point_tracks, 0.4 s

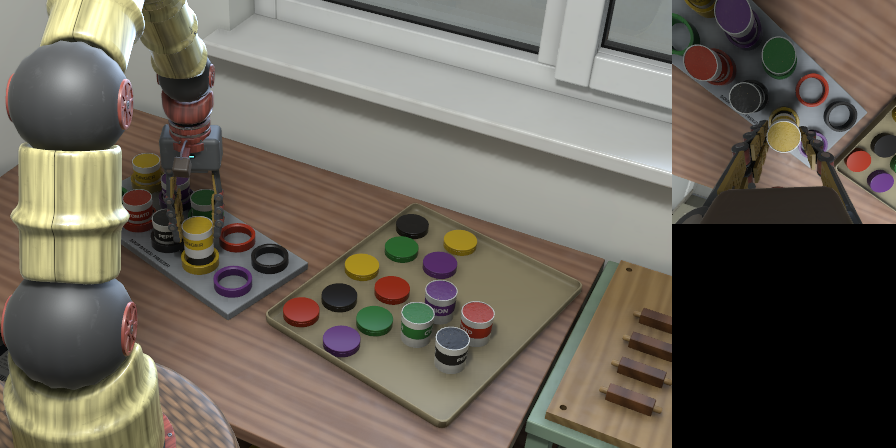R -228 1 1675, -2 80 59, 100 2 0, 49. Base. Camera 1117, 2 -80 -60
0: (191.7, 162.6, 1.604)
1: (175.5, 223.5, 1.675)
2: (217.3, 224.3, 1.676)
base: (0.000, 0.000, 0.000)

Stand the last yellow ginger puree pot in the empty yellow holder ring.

0: (192.2, 164.3, 1.605)
1: (176.6, 224.8, 1.677)
2: (216.7, 225.7, 1.677)
